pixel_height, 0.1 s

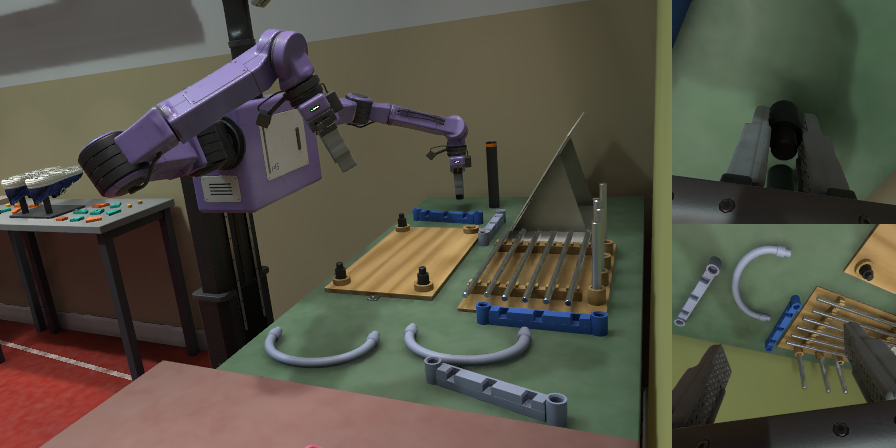R -10 174 1053, 38 92 6, -13 -1 99, 94. L 366 482 1962, 1 100 1, 20 -1 98, 25. Base. Camera 543, -3 27 96, 99 12 0

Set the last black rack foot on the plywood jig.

R342157369 L462187080500500500475 B500500500
